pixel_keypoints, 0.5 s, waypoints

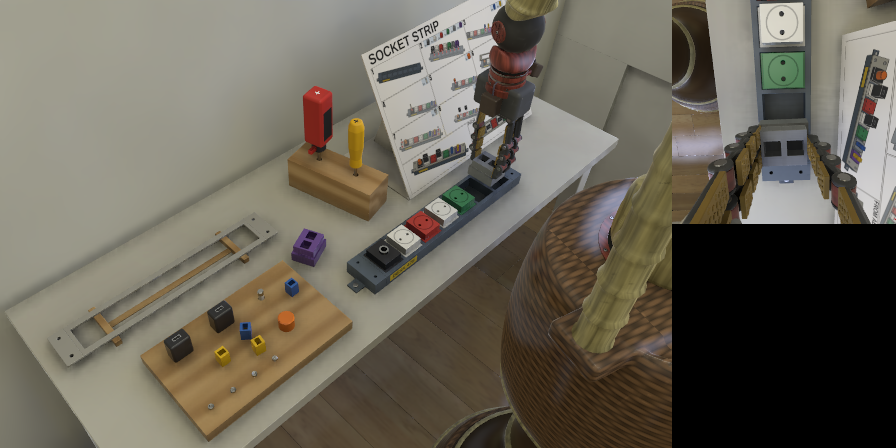R 295 -127 1216, 1 69 73, -69 -52 50, 47. Base. Camera 879, 0 -69 -72

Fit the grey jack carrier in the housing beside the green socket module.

R652339495653427496629404493 B500500500
